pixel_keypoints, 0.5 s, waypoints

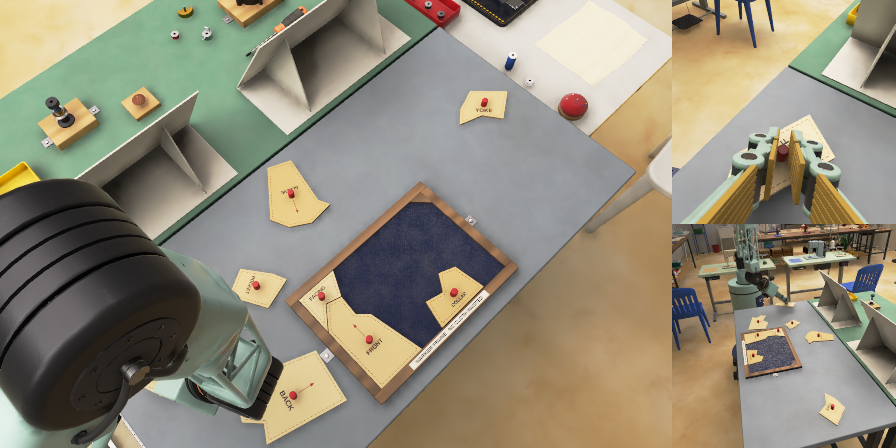R -350 243 1050, -66 6 75, 35 -85 38, 12. Base. Camera 1121, -3 -42 -91

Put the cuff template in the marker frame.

R391680483372642503381633495 B500500500
